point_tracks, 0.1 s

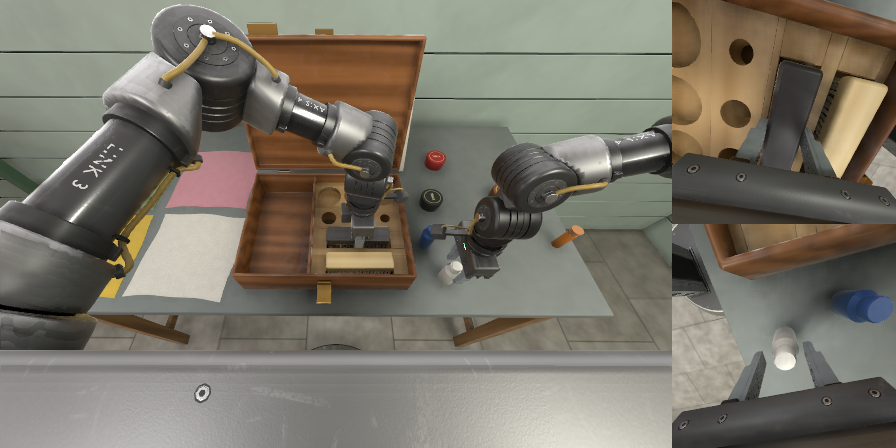R 282 103 597, 0 54 84, 1 -84 54, 50. L 57 27 639, 0 54 84, -1 84 -54, 43. Base. Head 0 57. Camera 633, 0 -54 -84
0: (479.3, 242.2, 0.496)
1: (458.8, 281.0, 0.578)
2: (451.2, 253.1, 0.616)
10: (361.6, 205.3, 0.538)
11: (358.0, 245.0, 0.622)
12: (357.0, 223.3, 0.656)
base: (0.000, 0.000, 0.000)
head: (0.001, 0.999)

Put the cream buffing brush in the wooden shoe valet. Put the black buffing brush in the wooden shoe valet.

0: (479.3, 242.2, 0.496)
1: (456.5, 272.6, 0.589)
2: (453.2, 260.6, 0.605)
10: (361.6, 205.2, 0.538)
11: (358.2, 247.5, 0.618)
12: (356.9, 221.0, 0.660)
